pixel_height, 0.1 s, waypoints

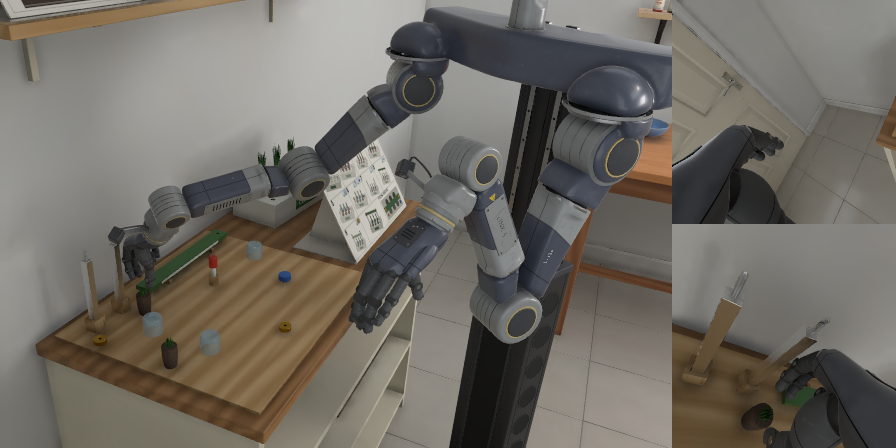R -388 734 1163, 0 100 0, -71 0 71, 40, tips 15 19 125, 24 75 126, 6 74 126, -10 40 66, -21 39 60. L 104 510 764, 0 100 0, 81 0 59, 96, tips 15 12 123, 21 -106 124, 4 -106 125, -13 -107 122, -28 -104 102. Base. Camera 835, 2 45 89, 100 -5 0

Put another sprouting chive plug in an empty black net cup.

R141281091500500500501t500500500i501499500r500500498l500500500 L387304324500500500500 B500500500
